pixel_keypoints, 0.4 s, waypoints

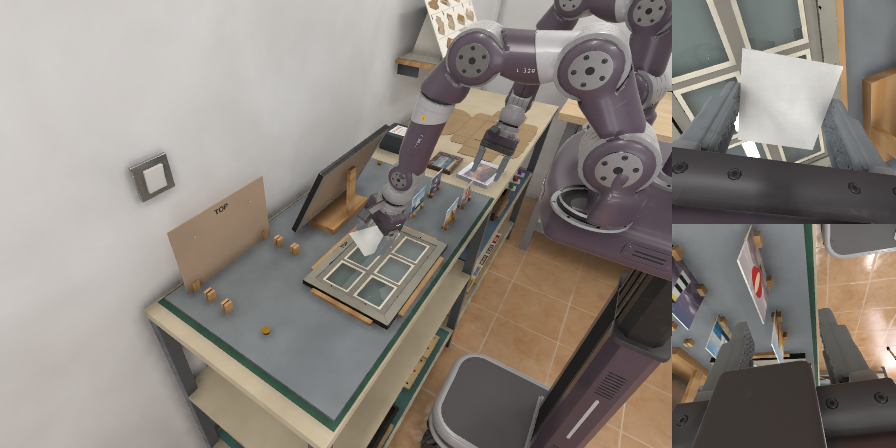R 461 -159 1203, -26 85 45, 81 45 -38, 62. L 90 37 998, -27 65 71, -48 -73 48, 75. Base. Camera 758, 0 -79 -62

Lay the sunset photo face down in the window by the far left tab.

R665366500635414500660429500 L521490494503532484529558488 B500500500
